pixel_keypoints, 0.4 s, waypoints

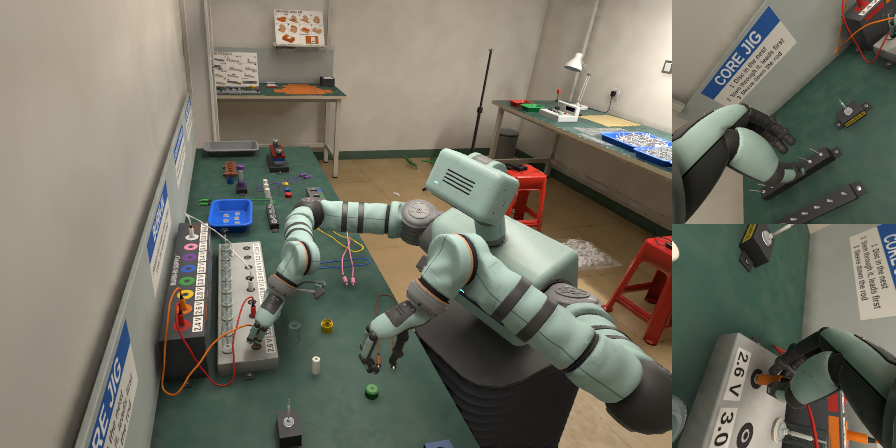R -177 250 1006, -44 73 53, -33 42 -85, 5, tips 11 29 104, 20 45 105, 6 47 105. L 74 216 714, -5 89 45, 93 -13 35, 21, tips 13 -22 105, 20 -56 105, 5 -56 106. Base. Camera 747, 5 -89 -45

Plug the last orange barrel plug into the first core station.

R444620505422666500419673505t504514496i498494498m499493497 L554610500t499500500i500499500m500500500 B500500500
